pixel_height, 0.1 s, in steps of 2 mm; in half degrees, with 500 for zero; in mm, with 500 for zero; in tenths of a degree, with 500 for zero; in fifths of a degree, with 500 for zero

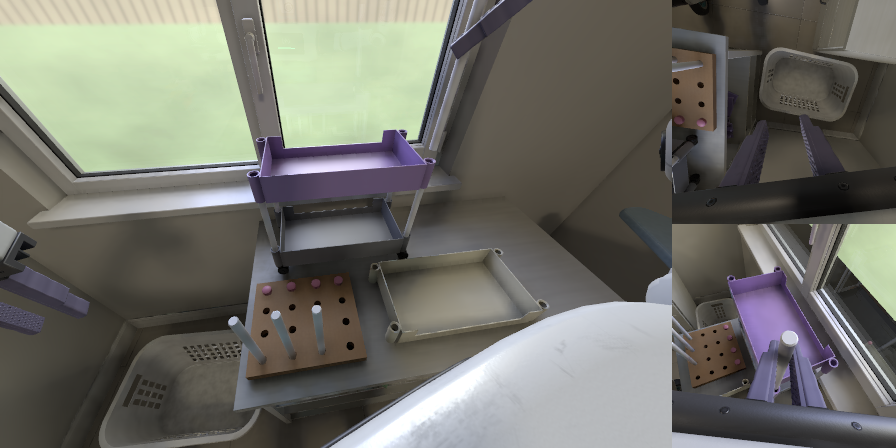R 211 46 481, -66 70 26, 37 0 93, 15. L -416 328 145, -2 100 9, -90 2 -43, 44. Base. Head -25 44. Camera 1372, 0 69 72, 100 0 0

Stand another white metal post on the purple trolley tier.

R455063650500500500485 L054314522
